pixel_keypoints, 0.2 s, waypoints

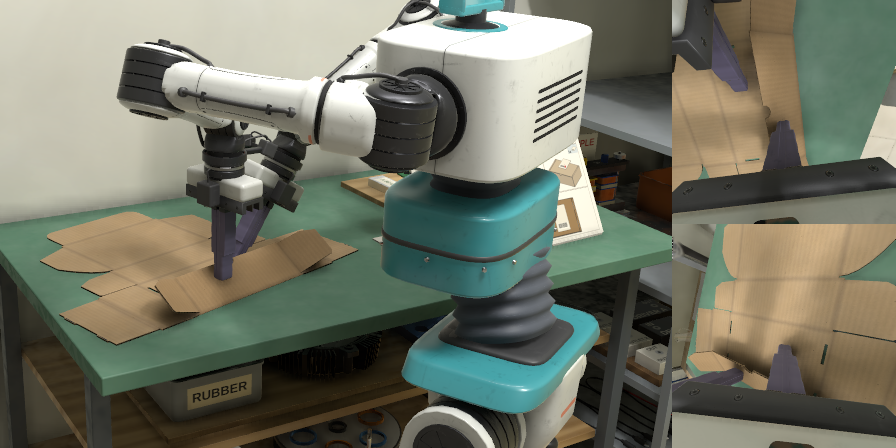R -178 61 1805, -45 89 -1, 53 27 81, 0. L -183 76 1696, -5 94 34, 76 26 -60, 0. Base. Camera 707, 4 -94 -35

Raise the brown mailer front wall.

R429466501394557500403561503 L390460493394567493386562493 B500500500
